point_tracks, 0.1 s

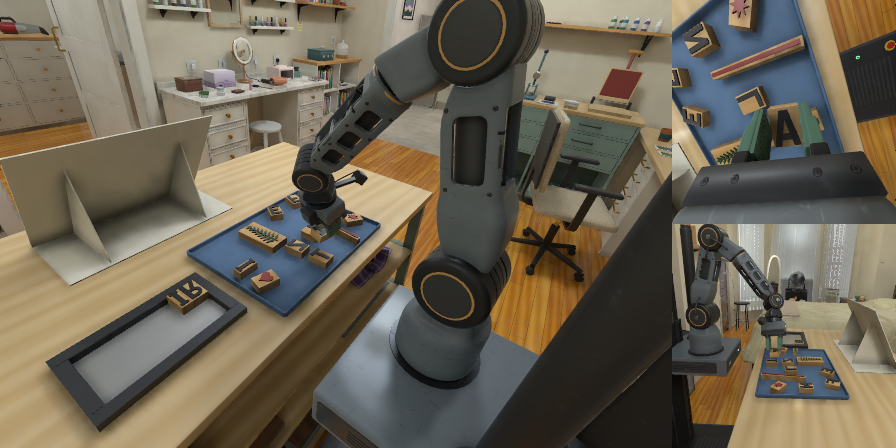R -21 -1 752, 12 54 83, 68 57 -47, 35. Base. Camera 1351, 8 -83 -55
0: (318.0, 190.6, 0.652)
1: (318.6, 216.2, 0.764)
2: (334.0, 229.4, 0.739)
base: (0.000, 0.000, 0.000)

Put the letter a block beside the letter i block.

0: (289.8, 192.4, 0.617)
1: (300.8, 225.2, 0.718)
2: (304.9, 231.2, 0.707)
